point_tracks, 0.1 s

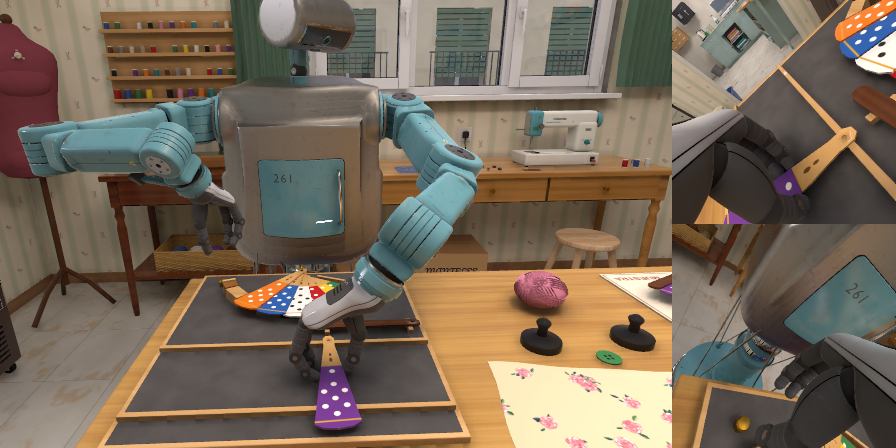R -231 37 824, 1 95 30, 48 -27 84, 42, tips 15 18 125, 21 75 126, 4 75 126. L -7 196 574, 1 95 30, 100 -4 7, 28, tips 15 -24 124, 21 -66 125, 4 -68 125. Base. Camera 385, -1 -95 -30
0: (211.7, 182.0, 0.788)
1: (206.2, 246.9, 0.798)
2: (228.6, 237.2, 0.850)
3: (0.015, 0.018, 0.125)
4: (0.021, 0.075, 0.126)
5: (0.004, 0.075, 0.126)
10: (328.3, 286.3, 0.537)
11: (347.1, 364.7, 0.575)
12: (312.4, 366.7, 0.572)
13: (0.015, -0.024, 0.124)
14: (0.021, -0.066, 0.125)
15: (0.004, -0.068, 0.125)
base: (0.000, 0.000, 0.000)

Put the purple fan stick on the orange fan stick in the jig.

0: (211.8, 181.9, 0.788)
1: (206.2, 246.8, 0.798)
2: (228.8, 237.1, 0.850)
5: (0.004, 0.076, 0.126)
10: (328.2, 282.1, 0.535)
11: (341.5, 361.3, 0.573)
12: (317.9, 362.6, 0.571)
13: (0.016, -0.033, 0.122)
14: (0.021, -0.063, 0.124)
15: (0.004, -0.064, 0.124)
